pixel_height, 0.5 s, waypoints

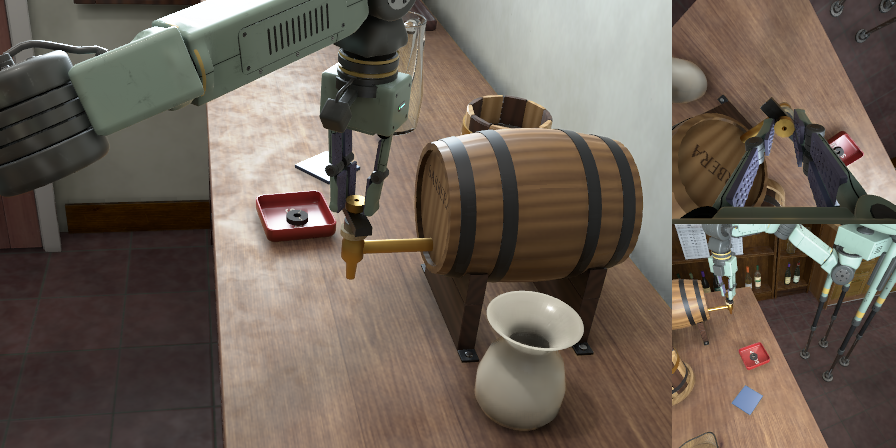R 51 463 819, 0 100 0, -89 0 46, 24. Camera 637, 3 52 85, 100 -6 0

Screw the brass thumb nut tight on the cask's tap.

R356194174500500500513
